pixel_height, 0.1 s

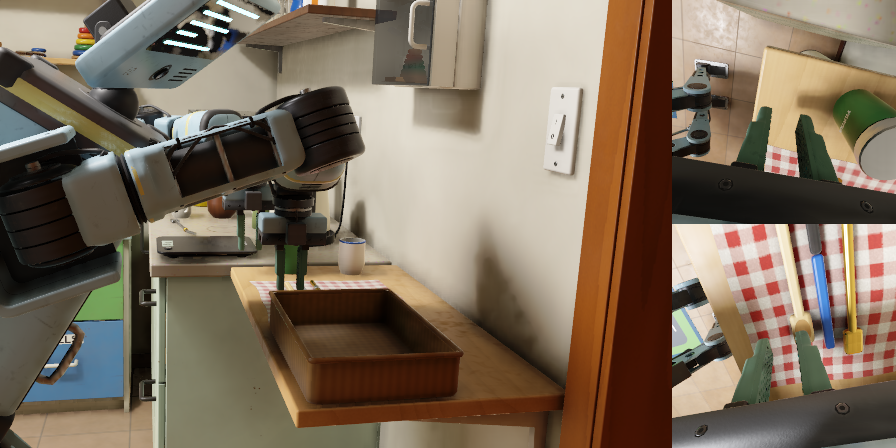R -63 335 1238, 0 100 0, 97 0 24, 23. L -160 320 1472, 1 100 1, 97 -1 24, 24. Base. Camera 381, 1 18 98, 100 -5 0

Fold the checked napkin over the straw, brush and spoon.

R283288047500500500501 L253248056500500500500 B500500500
